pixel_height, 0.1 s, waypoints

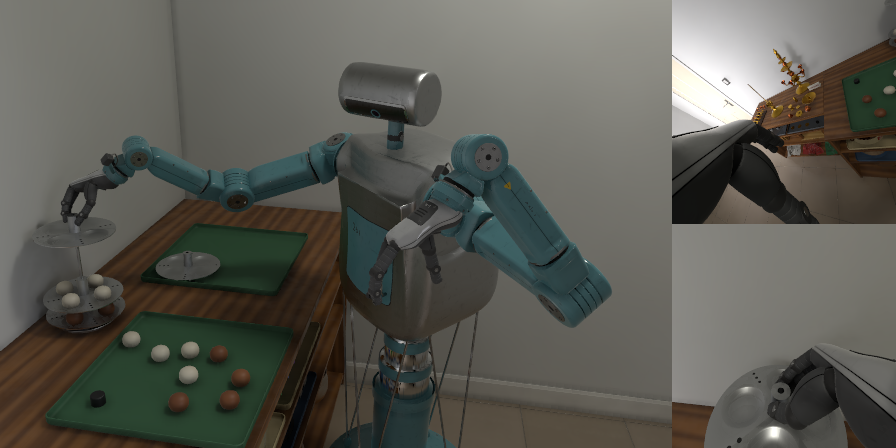R -623 564 1364, -25 81 -53, -90 0 43, 17, tips 14 31 124, 21 62 125, 4 64 125. L 118 439 826, 0 100 0, 87 0 49, 96, tips 15 12 123, 21 -106 124, 4 -106 125. Base. Camera 841, 1 38 92, 100 -2 0

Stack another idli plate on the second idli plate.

R073222266500498500485t502521493i499486495m501492497 L405284401 B500500500
